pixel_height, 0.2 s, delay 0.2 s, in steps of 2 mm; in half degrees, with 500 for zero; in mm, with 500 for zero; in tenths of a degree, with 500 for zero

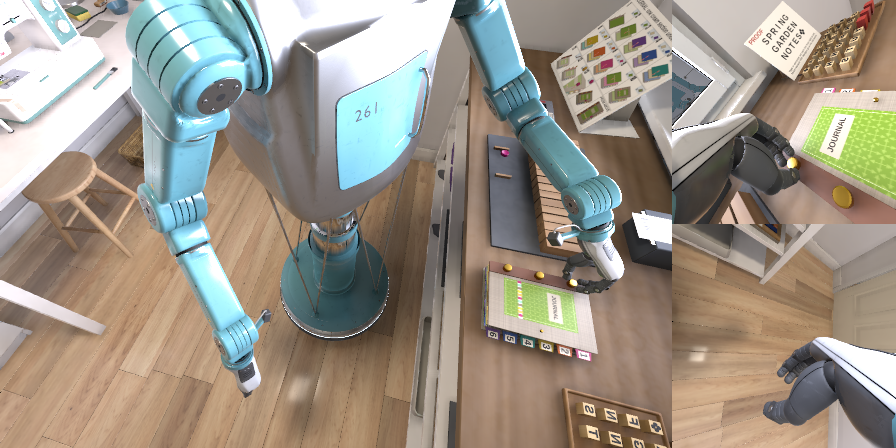R -240 845 122, -49 84 24, 40 46 -79, 40, tips 15 19 125, 21 74 125, 4 75 126. L 538 655 277, -1 100 0, -73 -1 69, 15, tips 15 -32 124, 24 -65 126, 6 -60 124. Base. Camera 1464, 0 84 55, 100 0 0

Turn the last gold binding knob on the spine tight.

R239368310500500500501t500499500i500500501m500500500 L575279405500407500501t500500500i500501500m500498501 B500500500
